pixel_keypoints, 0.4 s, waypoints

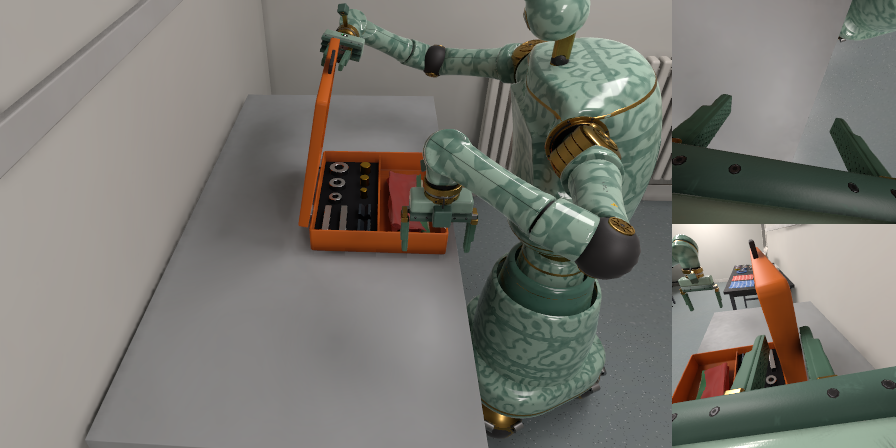R -8 -416 1366, -27 70 -66, -96 -28 9, 35. L 195 40 1032, 3 78 62, 100 2 -7, 109. Base. Camera 861, -2 -78 -62

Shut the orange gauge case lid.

R513229501512265502492256499 L604454500631530500565528500
